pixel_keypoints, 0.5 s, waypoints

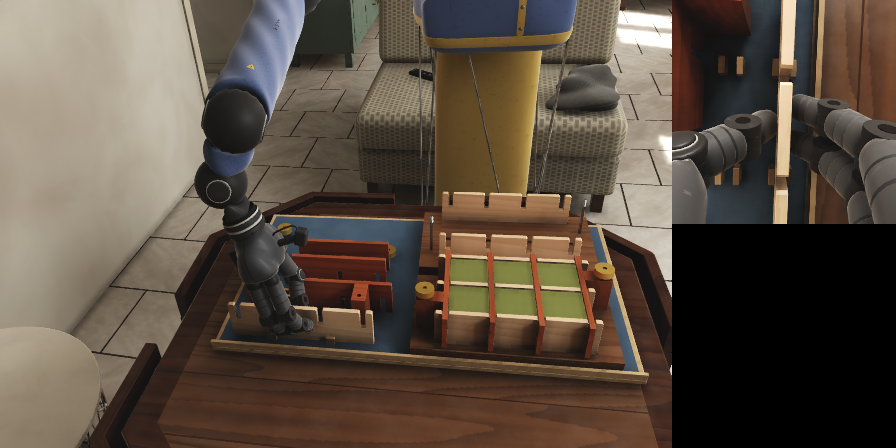R -62 154 994, 40 82 42, -20 52 -83, 5, tips 0 -15 176, 15 12 178, -15 12 178. Camera 1493, -8 -82 -57

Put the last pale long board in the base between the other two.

R430551502463632500461643504t500524488i500483492m500480491
